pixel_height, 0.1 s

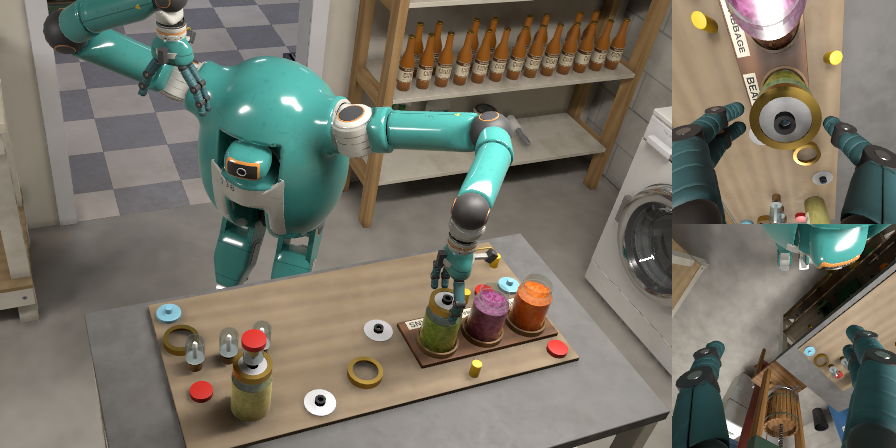R -262 860 1451, 0 100 0, 94 0 -34, 126, tips 0 -75 146, 12 74 147, -12 74 147. L 347 1103 1147, 0 100 -1, 15 -1 -99, 85, tips 0 52 145, 12 -50 146, -12 -50 146. Base. Camera 1259, 7 63 78, 99 -10 0

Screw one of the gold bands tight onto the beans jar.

R173098398 L445298156501491500501t500500500i500499500m500500500
